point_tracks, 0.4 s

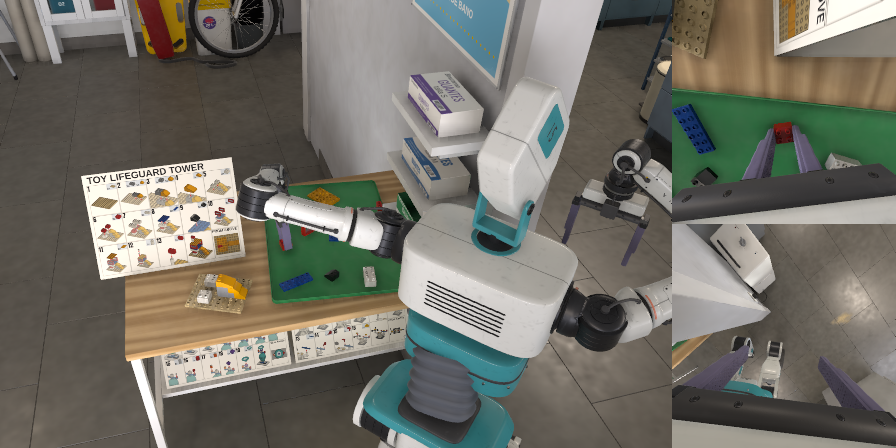R 617 58 1432, -2 77 64, 84 36 -41, 128. L -155 54 1852, 9 74 67, -40 -59 70, 31. Base. Camera 1246, 2 -77 -64
0: (610.0, 207.6, 1.355)
1: (563.4, 235.9, 1.462)
2: (626.6, 259.2, 1.401)
10: (278.8, 211.3, 1.772)
11: (282.0, 235.6, 1.870)
12: (287.6, 245.6, 1.834)
base: (0.000, 0.000, 0.000)

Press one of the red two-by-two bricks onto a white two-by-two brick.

0: (609.9, 207.5, 1.355)
1: (563.3, 235.8, 1.462)
2: (626.5, 259.2, 1.401)
10: (278.1, 209.8, 1.766)
11: (282.9, 237.3, 1.853)
12: (285.1, 241.2, 1.839)
